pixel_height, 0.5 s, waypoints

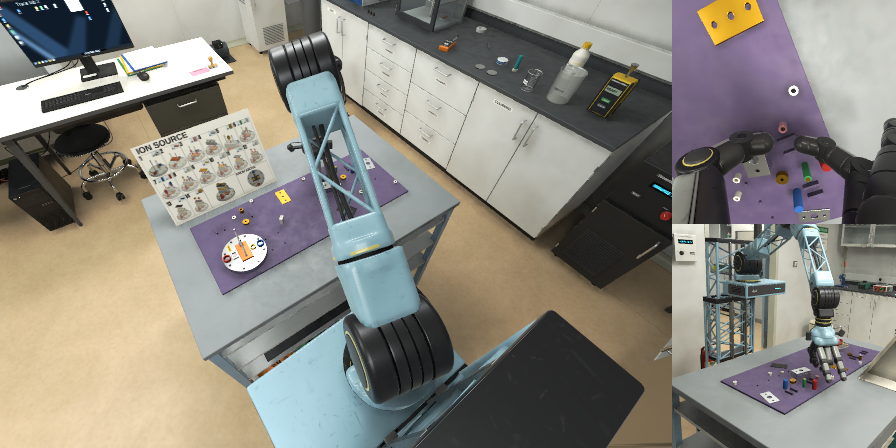R -78 858 916, 0 100 0, -11 0 99, 23, tips 0 -24 158, 30 124 157, 0 22 160, -30 124 157. Base. Camera 914, 0 80 61, 100 0 0

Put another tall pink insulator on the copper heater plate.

R316172053500511500501t500501499m500500501r500500500 B500500500
